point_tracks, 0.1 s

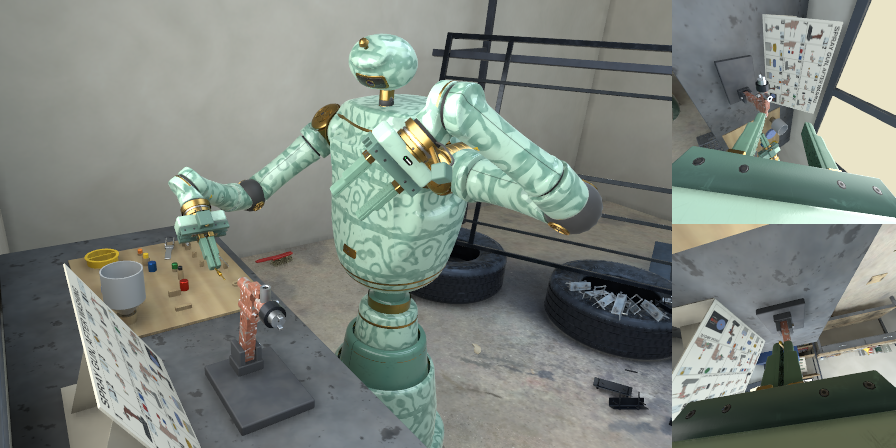R -274 88 1183, 38 85 -36, 85 -16 50, 3. L 24 -37 824, -74 64 22, -65 -59 -48, 52. Base. Camera 708, 4 -93 -37
0: (197.9, 216.8, 1.226)
1: (208.2, 263.3, 1.178)
2: (217.9, 261.3, 1.189)
10: (408.9, 147.5, 0.798)
11: (335.1, 185.0, 0.807)
12: (364.5, 212.8, 0.841)
base: (0.000, 0.000, 0.000)

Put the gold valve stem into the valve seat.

0: (201.8, 221.4, 1.190)
1: (212.7, 269.4, 1.142)
2: (221.6, 267.6, 1.152)
10: (409.0, 147.4, 0.798)
11: (335.2, 184.8, 0.807)
12: (364.6, 212.7, 0.842)
